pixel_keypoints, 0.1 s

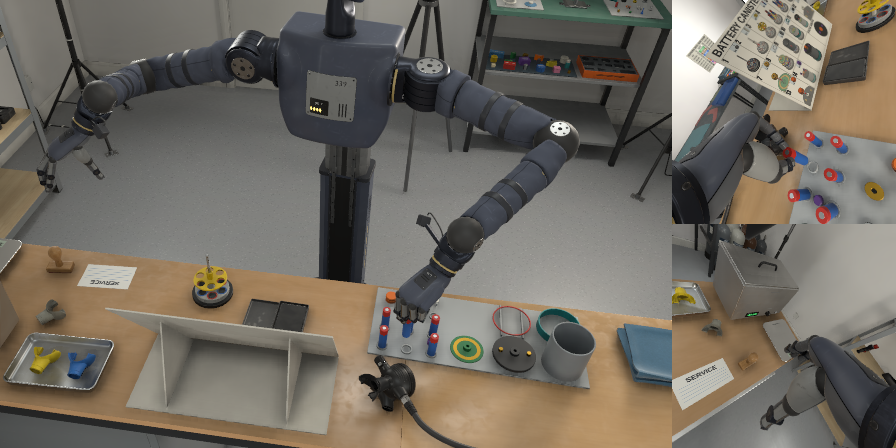R -624 -103 1418, -3 75 66, -91 26 -34, 96, tips 15 -12 123, 21 106 124, 4 106 125, -13 107 122, -28 104 102. L 158 198 1278, -3 75 66, 82 -35 44, 3, tips 15 -34 124, 15 -62 125, 6 -44 67, -10 -40 59, -21 -40 54. Base. Camera 1112, 3 -75 -66

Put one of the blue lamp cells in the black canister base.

R226371500t500500500 L562559491560616491554621493t501485495i502515495m500500498r500499499l500499499 B500500500
